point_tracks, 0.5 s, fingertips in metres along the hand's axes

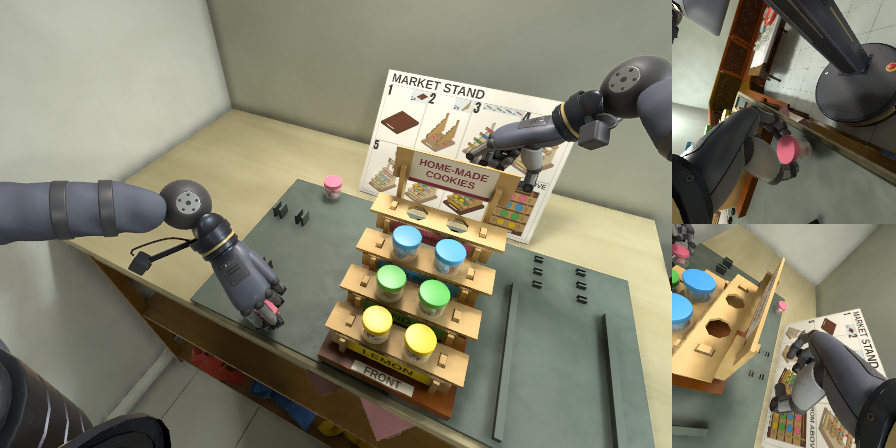R 285 -73 591, 0 69 72, -80 -43 42, 26, tips 16 19 107, 16 75 108, 6 43 74, -10 40 66, -21 39 60. L -123 148 575, 26 53 81, -55 -60 57, 41, tips 15 -17 124, 24 -72 126, 6 -73 125, -10 -40 66, -22 -39 59. Base. Head 22 46. Camera 1375, 0 -69 -72
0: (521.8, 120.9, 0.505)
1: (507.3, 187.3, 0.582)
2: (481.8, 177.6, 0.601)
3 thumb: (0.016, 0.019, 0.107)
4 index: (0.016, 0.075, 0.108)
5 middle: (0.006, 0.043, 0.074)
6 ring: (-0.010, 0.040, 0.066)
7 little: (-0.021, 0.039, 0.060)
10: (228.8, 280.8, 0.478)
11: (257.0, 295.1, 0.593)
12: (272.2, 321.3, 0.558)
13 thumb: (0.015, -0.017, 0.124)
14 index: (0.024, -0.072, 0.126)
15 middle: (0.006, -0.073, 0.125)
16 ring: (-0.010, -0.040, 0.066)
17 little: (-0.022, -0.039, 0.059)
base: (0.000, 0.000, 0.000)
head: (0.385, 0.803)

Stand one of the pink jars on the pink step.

0: (521.7, 120.9, 0.505)
1: (507.2, 187.3, 0.582)
2: (481.8, 177.5, 0.601)
10: (230.6, 263.3, 0.456)
11: (261.7, 285.1, 0.565)
12: (273.2, 304.3, 0.540)
13 thumb: (0.016, -0.029, 0.123)
14 index: (0.023, -0.068, 0.125)
15 middle: (0.006, -0.068, 0.124)
16 ring: (-0.010, -0.040, 0.060)
17 little: (-0.020, -0.039, 0.055)
